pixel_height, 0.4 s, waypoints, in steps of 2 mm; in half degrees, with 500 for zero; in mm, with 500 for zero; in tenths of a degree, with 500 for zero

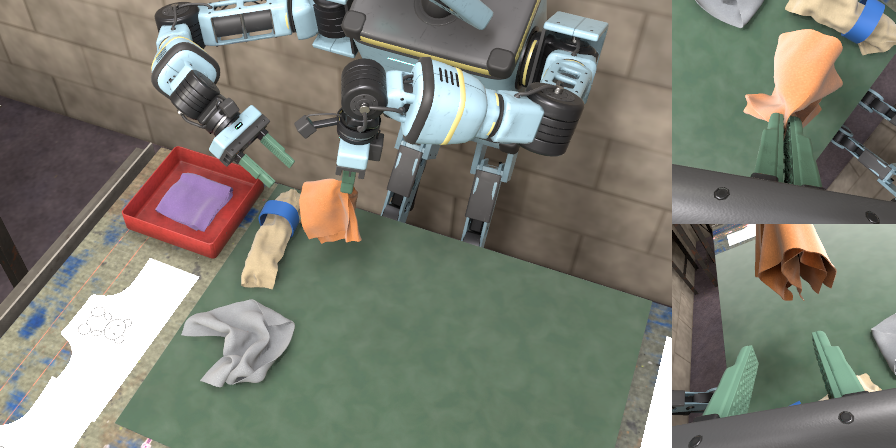R -145 1095 1087, 72 48 -50, -58 2 -82, 50. L -15 1016 974, -14 99 1, 11 0 99, 4. Base. Camera 2158, -3 75 66, 100 3 0

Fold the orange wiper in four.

R283170532500506501500 L352188571500473501496
